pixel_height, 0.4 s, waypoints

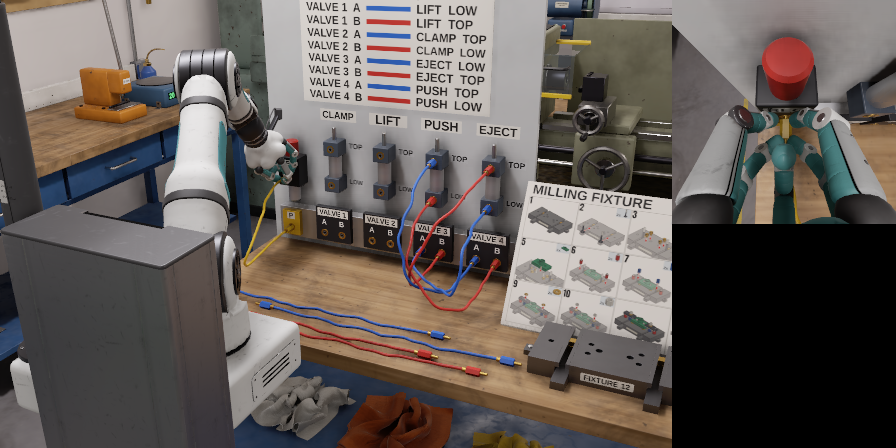R -152 596 1796, 30 79 54, 21 50 -84, 25, tips 0 -25 147, 23 -7 147, 3 16 146, 12 -17 93, -11 4 145. Base. Camera 799, -1 38 93, 100 3 0

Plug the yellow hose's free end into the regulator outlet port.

R282174201501500500485t500500500i500500500m494483491r500500501l516501491 B500500500
